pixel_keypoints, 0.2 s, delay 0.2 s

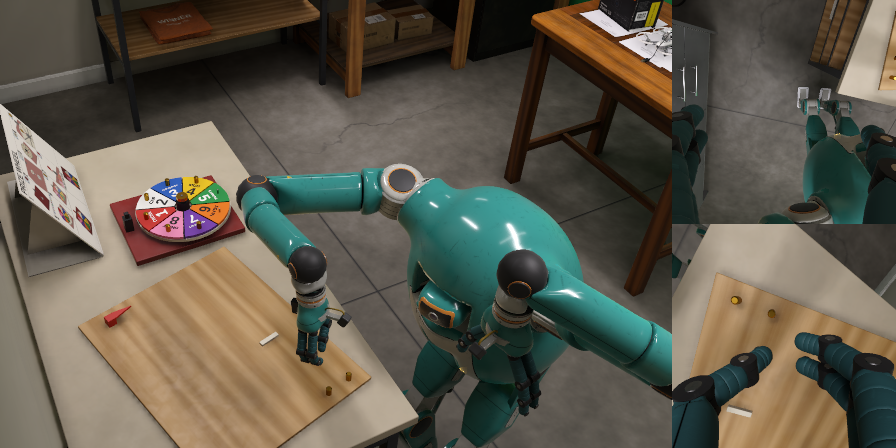R -38 268 1603, 7 81 58, -41 56 -72, 19, tips 0 -18 145, 12 17 146, -12 17 146. L 262 247 1259, -3 74 67, -61 -54 58, 126, tips 0 75 145, 12 -74 147, -12 -74 147. Base. Camera 1426, 3 -75 -67

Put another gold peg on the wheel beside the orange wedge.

R491626496494676500488696500t500500500i500500500m500500500 L670650500626680500690766500 B500500500
